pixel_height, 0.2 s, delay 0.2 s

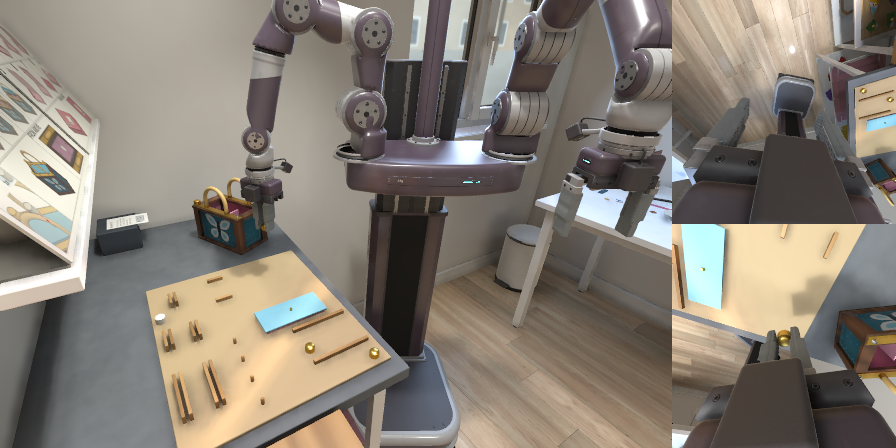R -178 415 812, 1 100 -1, -88 2 47, 19. L 417 254 501, 0 100 0, -100 0 -1, 94. Base. Camera 578, 1 45 89, 100 -1 0

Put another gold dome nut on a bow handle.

R259199189502432501481 L593225325500500500500 B500500500
